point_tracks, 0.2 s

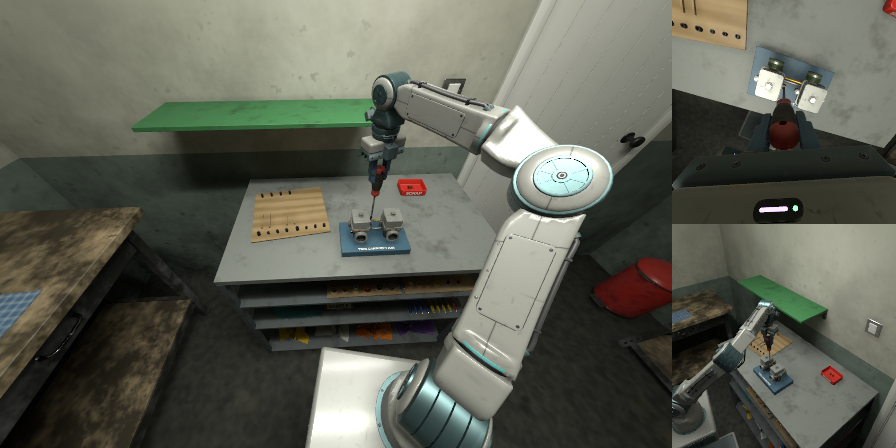R 123 -140 660, 0 70 72, 90 -31 31, 31. Camera 672, 0 -69 -72
0: (383.3, 135.8, 0.574)
1: (369.5, 177.7, 0.652)
2: (384.1, 173.4, 0.668)

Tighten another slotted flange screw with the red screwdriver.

0: (383.9, 136.7, 0.573)
1: (371.4, 178.4, 0.651)
2: (383.7, 174.8, 0.664)
